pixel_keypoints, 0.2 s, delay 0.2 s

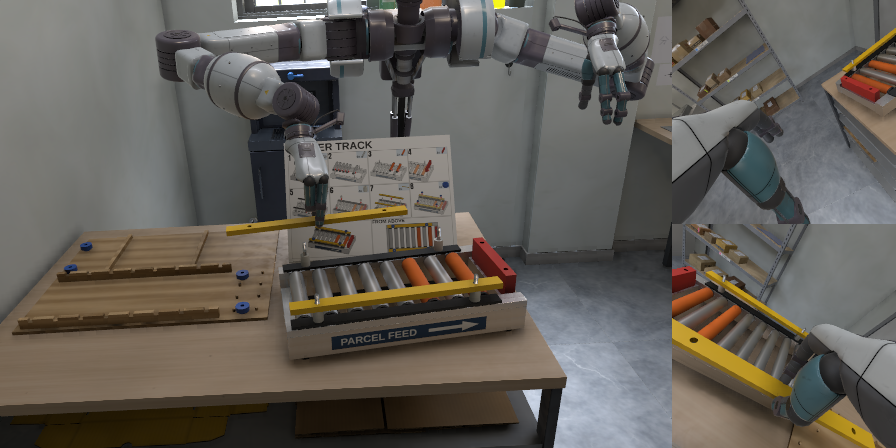R -41 -19 1224, 5 92 39, 13 38 -91, 10, tips 22 36 153, 23 77 155, 9 56 78. L 616 -270 1318, 5 91 42, -4 -42 91, 119, tips 21 14 152, 30 -130 154, 6 -130 154. Base. Camera 1512, -5 -91 -42

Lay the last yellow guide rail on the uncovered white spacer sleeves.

R522408482524485479525491486t501511497i502488497m500500500 L765250500745319500772338500t500500500i500500500m500500500 B500500500
